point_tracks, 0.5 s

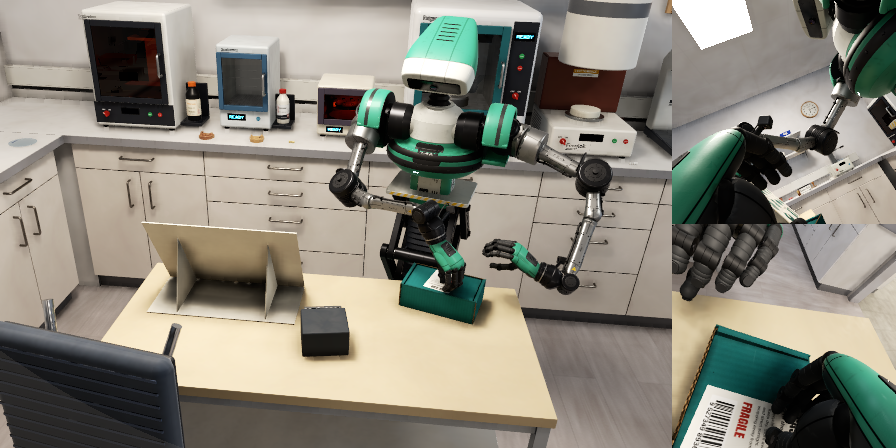R 318 166 1679, -7 81 58, 72 44 -53, 11, tips 15 33 125, 21 59 124, 4 58 123, -13 60 121, -28 63 109. L 455 97 1725, -81 13 57, 38 86 33, 42, tips 15 -18 124, 21 -75 125, 4 -76 125, -13 -76 121, -27 -78 109. Base. Camera 1818, 3 -89 -45
0: (454.4, 248.0, 1.609)
1: (442.0, 278.5, 1.687)
2: (450.8, 283.8, 1.671)
3: (0.015, 0.033, 0.125)
4: (0.021, 0.059, 0.124)
5: (0.004, 0.058, 0.123)
6: (-0.013, 0.060, 0.121)
7: (-0.028, 0.063, 0.109)
10: (531.0, 251.6, 1.656)
11: (493.2, 264.8, 1.736)
12: (487.0, 246.9, 1.715)
13: (0.015, -0.018, 0.124)
14: (0.021, -0.075, 0.125)
15: (0.004, -0.076, 0.125)
16: (-0.013, -0.076, 0.121)
17: (-0.027, -0.078, 0.109)
base: (0.000, 0.000, 0.000)

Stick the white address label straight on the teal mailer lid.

0: (457.6, 240.4, 1.631)
1: (444.3, 270.1, 1.711)
2: (454.2, 276.1, 1.692)
3: (0.015, 0.033, 0.124)
4: (0.021, 0.061, 0.126)
5: (0.004, 0.062, 0.125)
6: (-0.013, 0.062, 0.121)
10: (531.1, 252.1, 1.656)
11: (493.3, 265.3, 1.735)
12: (487.1, 247.3, 1.714)
16: (-0.013, -0.077, 0.121)
